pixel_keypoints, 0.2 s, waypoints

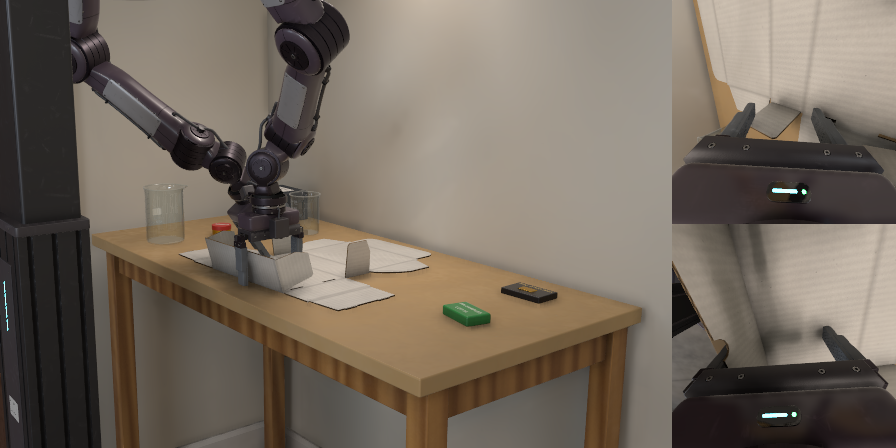R -125 94 1640, 1 98 22, 79 -14 60, 110. L -121 29 1811, 45 72 52, -64 67 -38, 82. Base. Camera 450, 0 -98 -21

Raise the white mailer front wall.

R435487502404586498462571502 L413459500424548499458497500 B500500500
